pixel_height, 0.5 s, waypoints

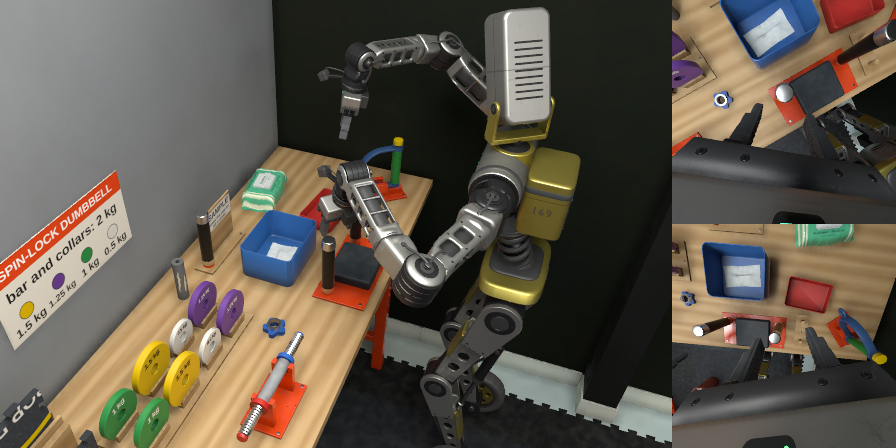R 39 811 1462, -17 98 1, 5 0 100, 58. L 20 923 1167, -16 94 31, 89 0 46, 58. Base. Camera 1183, 1 62 79, 100 -2 0

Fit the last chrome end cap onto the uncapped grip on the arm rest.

R343128372500501500500 L338224276500500500500 B500500500
